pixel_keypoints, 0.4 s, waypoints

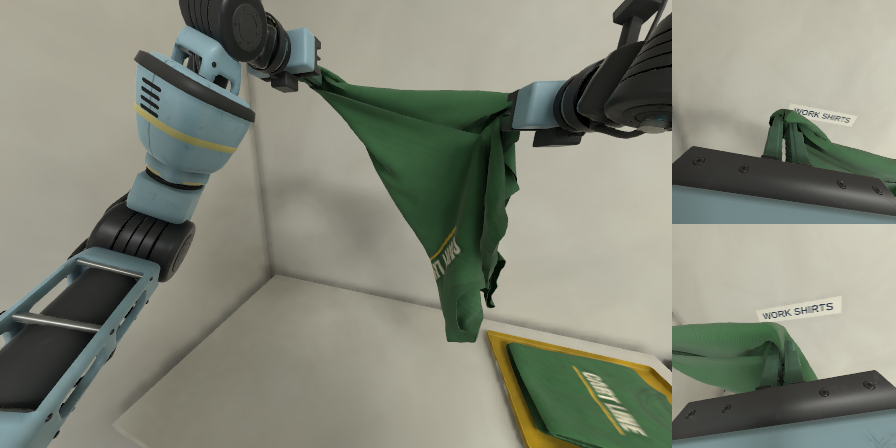R 292 -167 370, 10 -24 97, 100 3 -9, 4. L -46 -290 446, 40 -24 89, 92 14 -38, 6. Base. Head 17 20. Camera 682, 0 -94 -34

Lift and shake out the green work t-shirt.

R769245457683298469696297470 L429256524479290506466292515
